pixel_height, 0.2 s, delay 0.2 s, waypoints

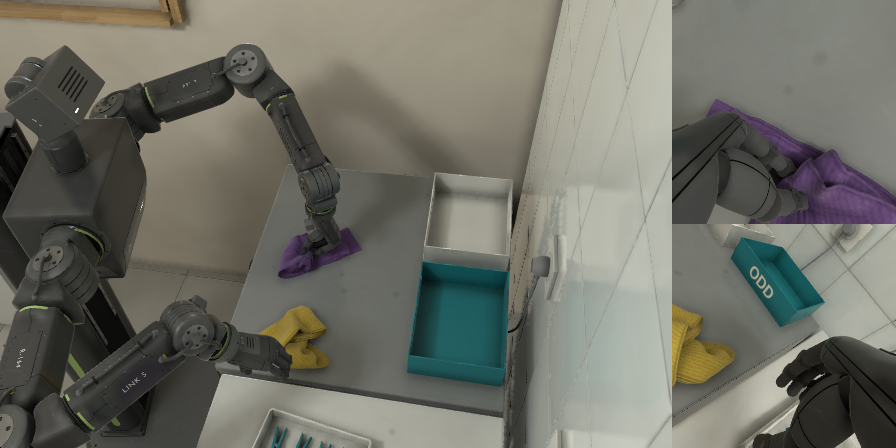R -190 1028 579, 0 100 0, 99 0 14, 44, tips 12 11 104, 18 67 105, 3 68 106, -10 68 102, -23 70 92. L -127 1138 926, -63 78 -5, -78 -63 0, 8, tips 13 -26 106, 18 -47 107, 3 -47 106, -11 -47 102, -24 -47 92. Base. Camera 1160, -5 75 66, 100 6 0

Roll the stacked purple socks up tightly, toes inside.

R263366132500501500501t500500500i500500500m500500500r500499500l500500500 L312251022502502467510t499502498i500487497m501488499r501490500l501490500 B500500500
